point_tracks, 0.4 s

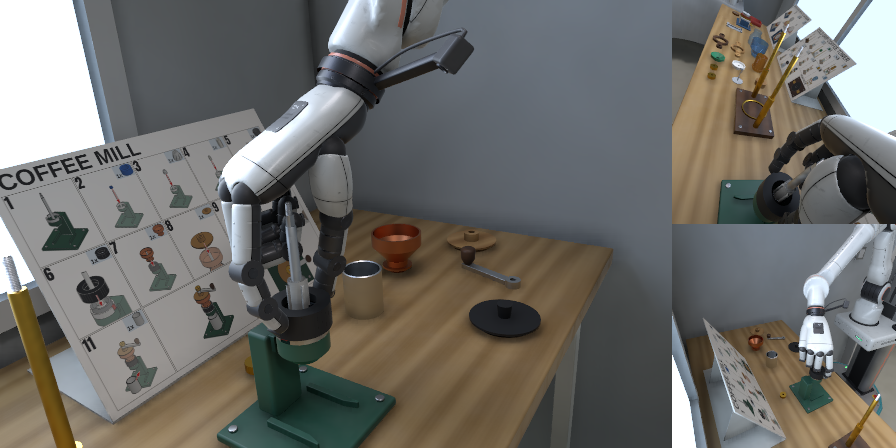R -32 68 511, 11 95 28, -91 21 -36, 23, tips -1 37 177, 42 99 178, 9 63 100, -14 58 89, -31 58 79. Base. Camera 1168, -8 -93 -35
0: (283.9, 170.2, 0.478)
1: (321.8, 289.8, 0.519)
2: (279.6, 301.3, 0.503)
3: (-0.001, 0.037, 0.177)
4: (0.042, 0.099, 0.178)
5: (0.009, 0.063, 0.100)
6: (-0.014, 0.058, 0.089)
7: (-0.031, 0.058, 0.079)
base: (0.000, 0.000, 0.000)

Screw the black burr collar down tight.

0: (283.9, 170.0, 0.477)
1: (319.3, 290.5, 0.517)
2: (282.5, 300.5, 0.504)
3: (0.021, 0.041, 0.175)
4: (0.023, 0.098, 0.176)
5: (0.009, 0.063, 0.099)
6: (-0.014, 0.058, 0.088)
7: (-0.030, 0.058, 0.079)
